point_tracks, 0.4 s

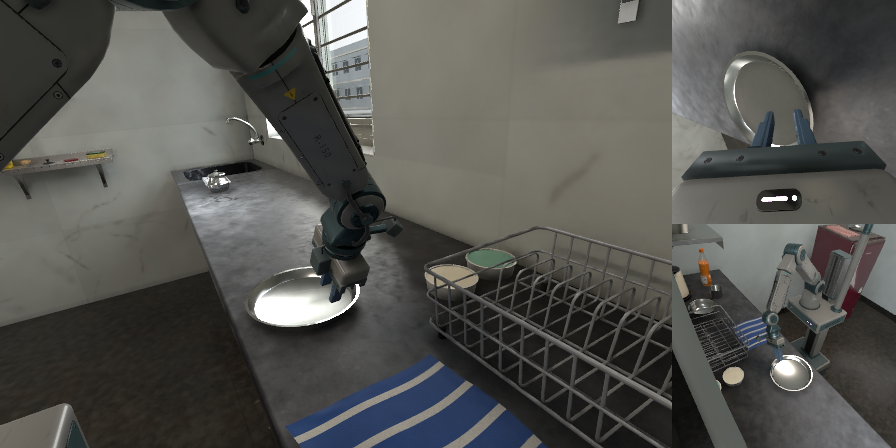R -9 116 644, -16 69 71, 44 69 -57, 28. Camera 388, -8 -94 -33
0: (340.9, 244.5, 0.559)
1: (324.4, 276.5, 0.658)
2: (335.6, 297.4, 0.631)

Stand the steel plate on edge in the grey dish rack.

0: (341.4, 257.3, 0.525)
1: (324.2, 288.5, 0.625)
2: (336.2, 311.1, 0.598)
